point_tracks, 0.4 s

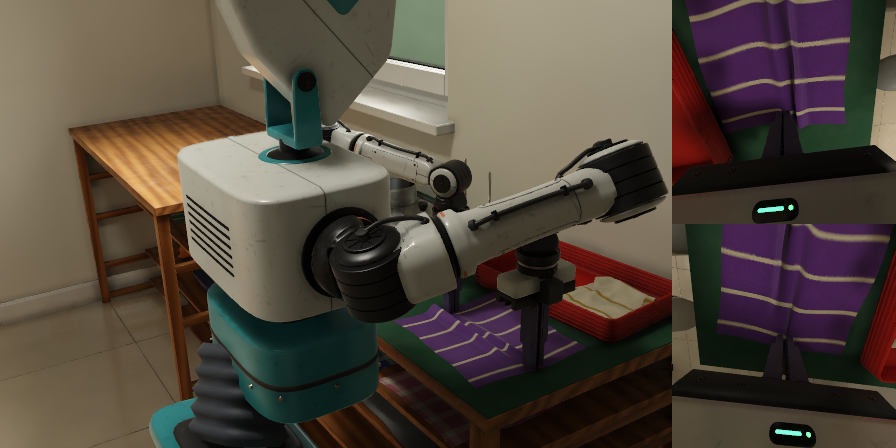R 333 227 1298, 5 93 36, 87 -22 44, 6. L 224 159 1494, 5 93 35, -87 22 -43, 2. Base. Camera 702, -5 -93 -35
0: (534.8, 293.7, 1.254)
1: (526.0, 359.7, 1.292)
2: (537.6, 355.2, 1.303)
10: (449.9, 247.7, 1.451)
11: (445.5, 306.0, 1.489)
12: (454.4, 303.1, 1.498)
base: (0.000, 0.000, 0.000)

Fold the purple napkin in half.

0: (534.8, 292.6, 1.254)
1: (527.1, 358.2, 1.292)
2: (536.4, 354.6, 1.301)
10: (450.0, 247.0, 1.452)
11: (445.5, 305.2, 1.490)
12: (454.0, 302.6, 1.499)
